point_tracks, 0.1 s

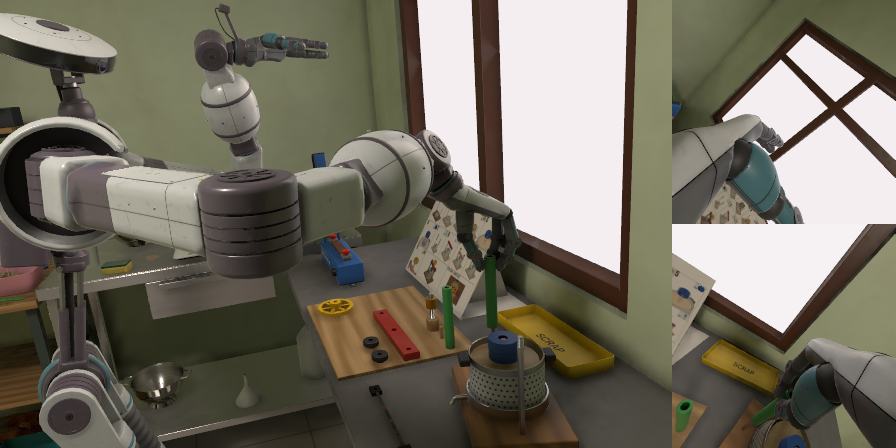R 298 73 1053, 14 96 22, 99 -16 6, 7, tips 21 45 153, 33 66 153, 11 78 155. L -64 -449 1359, 93 16 -33, -36 25 -90, 119, tips 21 14 152, 30 -130 154, 6 -130 154. Base. Camera 631, -11 -96 -26
0: (481.3, 200.7, 1.026)
1: (479.5, 260.9, 1.052)
2: (492.5, 258.8, 1.054)
3: (0.021, 0.045, 0.153)
4: (0.033, 0.066, 0.153)
5: (0.011, 0.078, 0.155)
10: (268.0, 44.5, 1.399)
11: (298.4, 45.6, 1.297)
12: (320.4, 47.9, 1.422)
13: (0.021, 0.014, 0.152)
14: (0.030, -0.130, 0.154)
15: (0.006, -0.130, 0.154)
base: (0.000, 0.000, 0.000)

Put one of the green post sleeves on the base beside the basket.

0: (481.9, 218.2, 1.035)
1: (481.8, 277.2, 1.061)
2: (491.6, 275.6, 1.063)
3: (0.021, 0.074, 0.141)
4: (0.032, 0.062, 0.151)
5: (0.008, 0.055, 0.143)
10: (268.1, 44.5, 1.399)
11: (298.5, 45.6, 1.297)
12: (320.5, 47.9, 1.422)
